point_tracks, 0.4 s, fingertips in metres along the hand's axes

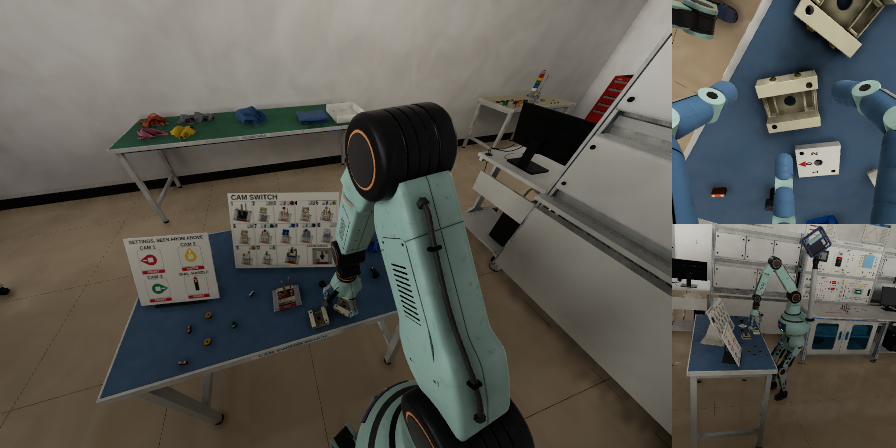R 31 257 748, 0 74 68, -36 -63 69, 83, tips 0 -50 146, 43 25 147, -43 25 147. Base. Camera 748, 0 -74 -68
0: (345.4, 279.6, 0.667)
1: (350.8, 314.0, 0.712)
2: (338.6, 287.2, 0.783)
3 thumb: (0.000, -0.050, 0.146)
4 index: (0.043, 0.025, 0.147)
5 middle: (-0.043, 0.025, 0.147)
base: (0.000, 0.000, 0.000)

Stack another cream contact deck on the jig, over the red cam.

0: (345.1, 284.3, 0.687)
1: (349.8, 317.4, 0.733)
2: (338.4, 290.7, 0.804)
5 middle: (-0.043, 0.024, 0.147)
